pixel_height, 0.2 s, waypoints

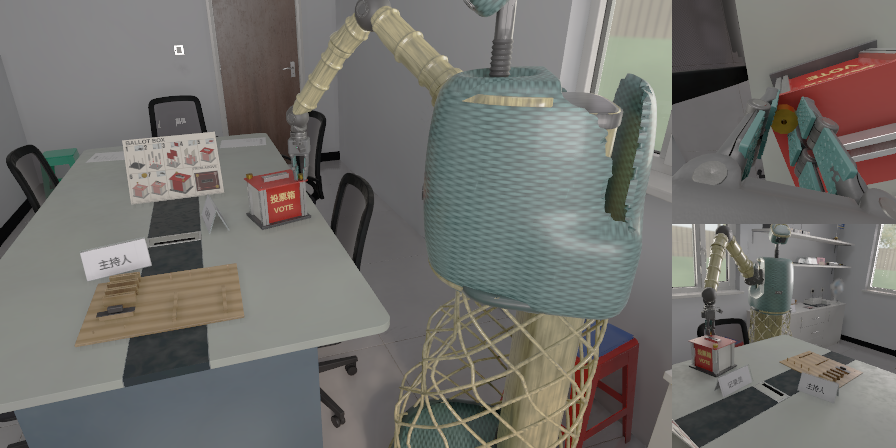R -159 589 1796, 0 100 1, -100 -1 7, 22. Base. Camera 780, -1 41 91, 100 3 0

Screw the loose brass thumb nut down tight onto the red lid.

R300174188500559500478 B500500500
